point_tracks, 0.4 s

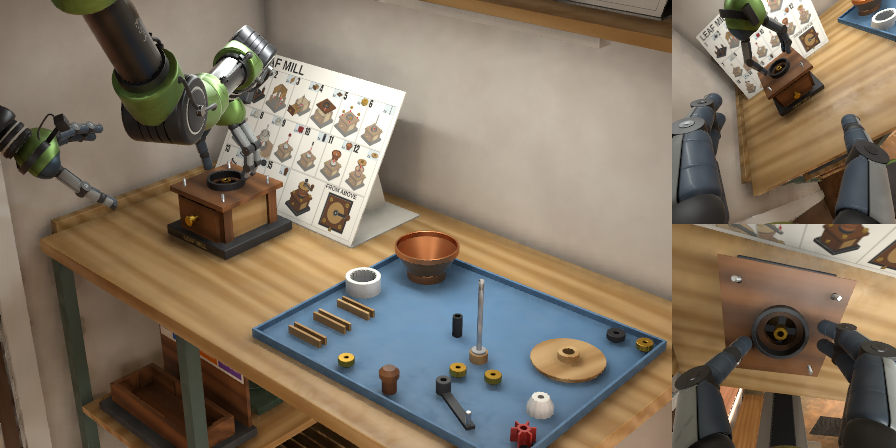R -201 -108 1931, 5 90 44, 88 18 -45, 73, tips 0 -45 145, 12 44 146, -12 45 146. L -398 -98 1755, 70 15 70, 30 82 -48, 126, tips 0 75 145, 12 -74 147, -12 -74 147. Base. Camera 880, -3 -90 -44
0: (220.5, 103.9, 1.878)
1: (206.2, 161.3, 1.952)
2: (247.6, 168.8, 1.910)
3: (0.000, -0.045, 0.145)
4: (0.012, 0.044, 0.146)
5: (-0.012, 0.045, 0.146)
10: (35.0, 151.0, 1.671)
11: (107.6, 200.3, 1.721)
12: (90.6, 131.3, 1.790)
13: (0.000, 0.075, 0.145)
14: (0.012, -0.074, 0.147)
15: (-0.012, -0.074, 0.147)
base: (0.000, 0.000, 0.000)

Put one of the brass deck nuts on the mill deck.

0: (273.2, 102.8, 1.837)
1: (276.2, 160.5, 1.913)
2: (301.5, 162.7, 1.884)
3: (0.000, -0.026, 0.145)
4: (0.012, 0.025, 0.147)
5: (-0.012, 0.025, 0.147)
10: (35.0, 151.0, 1.671)
11: (107.6, 200.3, 1.720)
12: (90.6, 131.3, 1.790)
